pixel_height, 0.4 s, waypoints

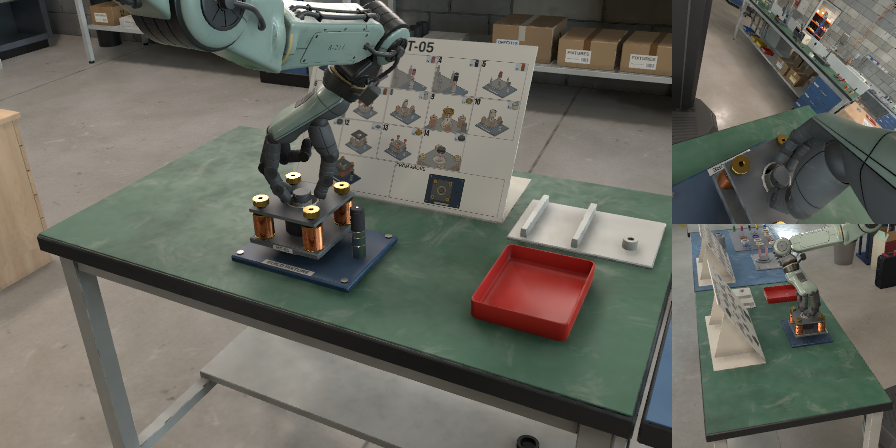R -75 454 968, 0 100 0, -100 0 7, 34, tips 20 30 149, 31 83 150, 8 82 150, -13 48 80. Base. Camera 565, -2 47 88, 100 5 0

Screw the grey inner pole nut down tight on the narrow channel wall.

R302188110500513500489t500506500i500495500m500495500r500500499 B500500500
